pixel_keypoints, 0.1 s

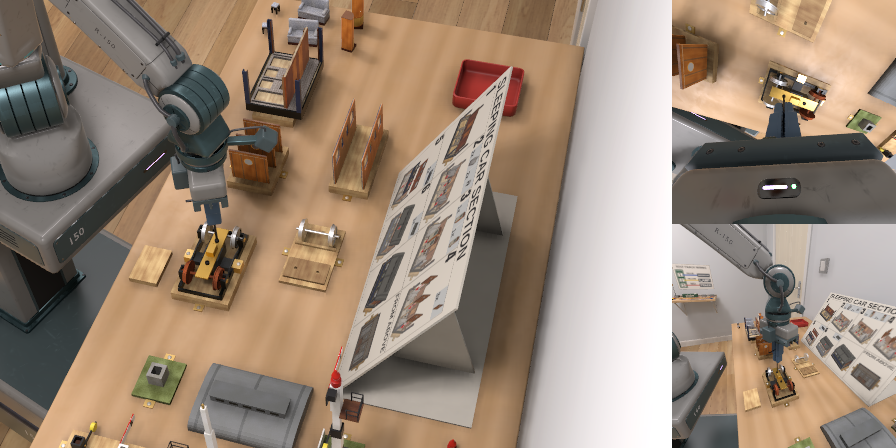R -176 -15 1418, 1 63 77, 18 76 -62, 2. Camera 1190, -1 -64 -77

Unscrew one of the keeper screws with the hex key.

R368400501376479500377492502
